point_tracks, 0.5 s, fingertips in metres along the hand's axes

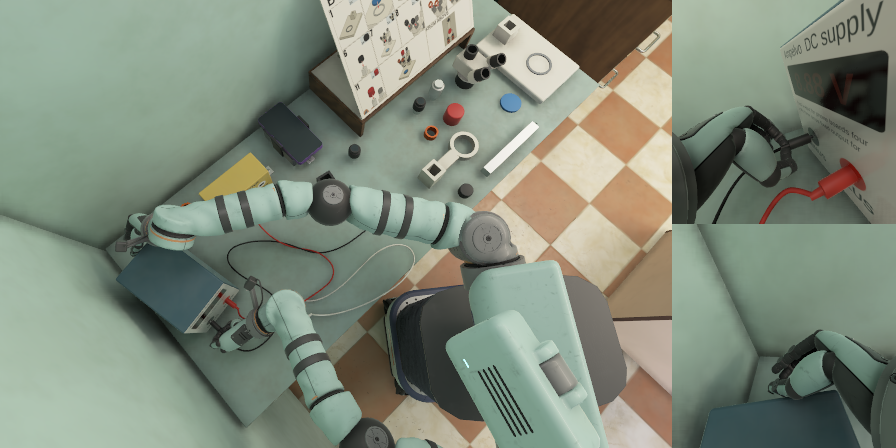R -437 47 818, -54 65 53, -46 -76 47, 8, tips 9 25 105, 18 46 106, 4 46 105. L -261 245 867, -56 10 82, 56 -68 46, 0, tips 14 -32 89, 16 -43 91, 6 -38 52. Base. Camera 940, 1 -26 -96
0: (145.4, 207.1, 0.754)
1: (131.4, 250.4, 0.812)
2: (128.6, 240.0, 0.825)
3 thumb: (0.009, 0.025, 0.105)
4 index: (0.018, 0.046, 0.106)
5 middle: (0.004, 0.046, 0.105)
10: (238.3, 339.4, 0.768)
11: (222.7, 327.9, 0.872)
12: (216.5, 335.1, 0.863)
13 thumb: (0.014, -0.032, 0.089)
14 index: (0.016, -0.043, 0.091)
15 middle: (0.006, -0.038, 0.052)
base: (0.000, 0.000, 0.000)

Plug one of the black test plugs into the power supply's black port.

0: (139.9, 207.7, 0.743)
1: (126.5, 255.4, 0.795)
2: (121.4, 236.0, 0.818)
3 thumb: (0.004, 0.002, 0.105)
4 index: (0.018, 0.045, 0.105)
5 middle: (0.003, 0.046, 0.105)
10: (237.9, 340.3, 0.766)
11: (222.3, 328.5, 0.870)
12: (216.1, 335.8, 0.861)
13 thumb: (0.016, -0.039, 0.086)
14 index: (0.018, -0.036, 0.087)
